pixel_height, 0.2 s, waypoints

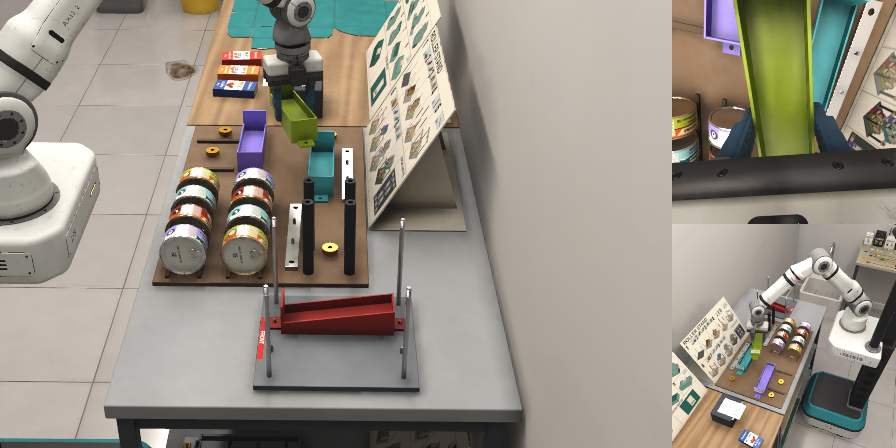R -78 870 1780, 0 100 0, 96 0 28, 53. Base. Camera 1044, 0 54 84, 100 -1 0

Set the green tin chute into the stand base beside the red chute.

R296117187500486500496
